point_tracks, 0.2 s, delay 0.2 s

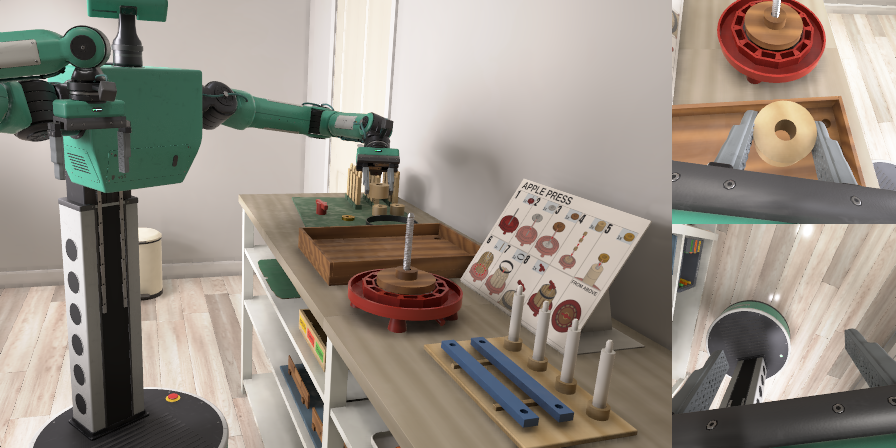R -433 -98 1106, -5 97 26, -65 16 -74, 110. L 110 -90 1593, 0 84 -55, -100 -4 -6, 50. Base. Camera 530, 5 -97 -26
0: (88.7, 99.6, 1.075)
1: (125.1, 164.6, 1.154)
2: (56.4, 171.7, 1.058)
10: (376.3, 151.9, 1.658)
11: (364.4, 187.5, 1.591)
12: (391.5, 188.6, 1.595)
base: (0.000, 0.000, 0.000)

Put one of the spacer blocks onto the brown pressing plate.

0: (88.2, 100.0, 1.074)
1: (124.7, 165.0, 1.153)
2: (56.0, 172.2, 1.057)
10: (389.1, 147.1, 1.532)
11: (379.2, 185.7, 1.465)
12: (404.4, 186.6, 1.468)
